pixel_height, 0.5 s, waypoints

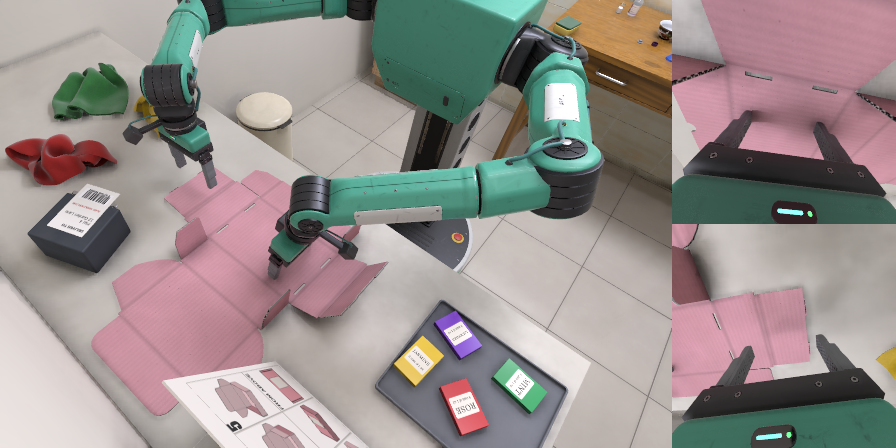R -260 678 648, 5 100 -5, -78 7 63, 92. L -44 720 466, -19 97 15, -61 0 -79, 92. Base. Camera 737, 5 79 61, 100 -6 0

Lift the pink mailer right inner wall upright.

R199185013500500500500 L290258006500500500500
